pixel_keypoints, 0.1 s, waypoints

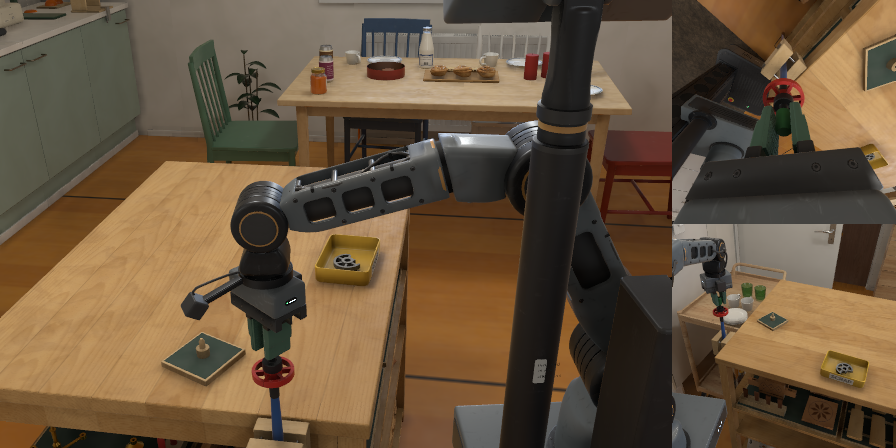R -88 159 938, 1 89 45, -69 -31 65, 18. Base. Camera 1579, -2 -90 -44

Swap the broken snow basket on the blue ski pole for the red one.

R429558499448687492421659507 B500500500
